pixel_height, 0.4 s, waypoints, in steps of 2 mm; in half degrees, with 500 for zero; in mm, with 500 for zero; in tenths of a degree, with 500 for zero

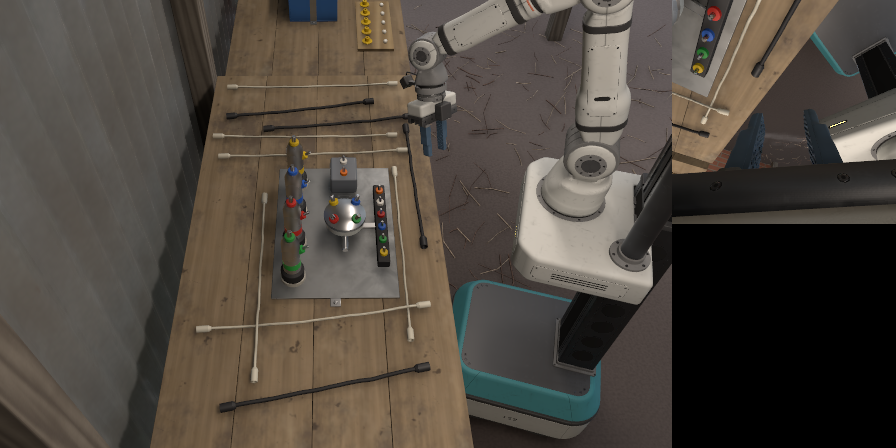R 232 987 1035, 14 92 -37, 79 12 60, 36. Base. Camera 2057, 0 77 63, 100 0 0

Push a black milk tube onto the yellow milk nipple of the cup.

R430190495477542481500 B500500500
